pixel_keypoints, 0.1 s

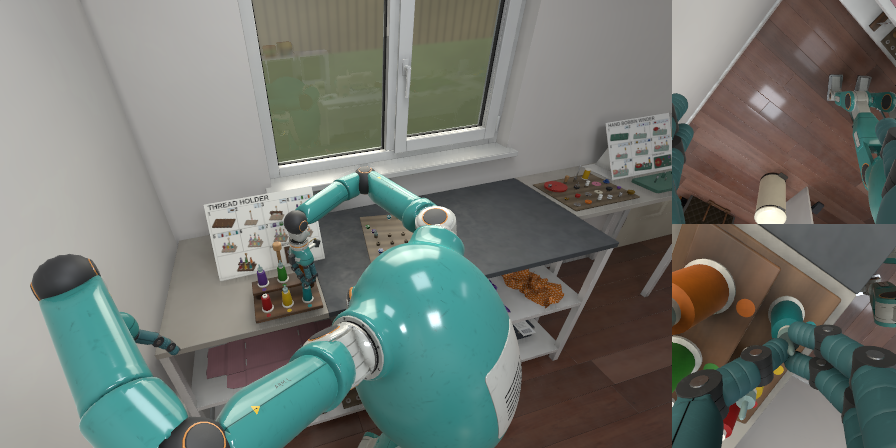R -105 190 1136, 6 83 55, 77 32 -56, 0, tips 0 -5 144, 12 11 148, -12 7 147. L -353 271 592, 6 83 56, 60 -48 65, 126, tips 0 75 145, 12 -74 147, -12 -74 147. Base. Camera 892, -6 -83 -56

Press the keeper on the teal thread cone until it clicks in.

R464541501466581501470585501t500498500i500502500m500502500 L269663501 B500500500
